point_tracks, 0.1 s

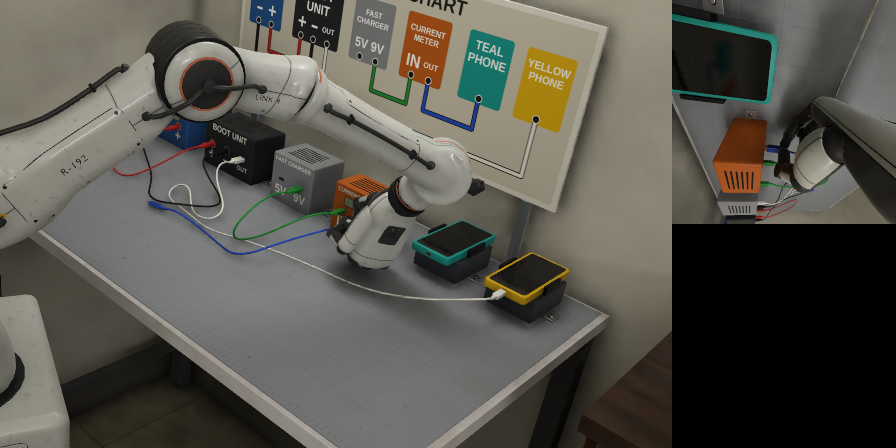R 27 0 1424, -45 -21 87, -23 97 12, 0, tips 24 57 154, 28 78 157, 9 64 89, -15 61 80, -31 59 73. Base. Camera 674, 14 -89 -44
0: (384.0, 238.1, 1.320)
1: (351.4, 217.3, 1.423)
2: (348.8, 228.2, 1.425)
3: (0.024, 0.057, 0.154)
4: (0.028, 0.078, 0.157)
5: (0.009, 0.064, 0.089)
6: (-0.015, 0.061, 0.080)
7: (-0.031, 0.059, 0.073)
base: (0.000, 0.000, 0.000)

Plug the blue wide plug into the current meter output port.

0: (384.7, 238.1, 1.323)
1: (351.9, 216.9, 1.425)
2: (349.3, 228.0, 1.428)
3: (0.028, 0.073, 0.146)
4: (0.030, 0.061, 0.146)
6: (-0.014, 0.061, 0.080)
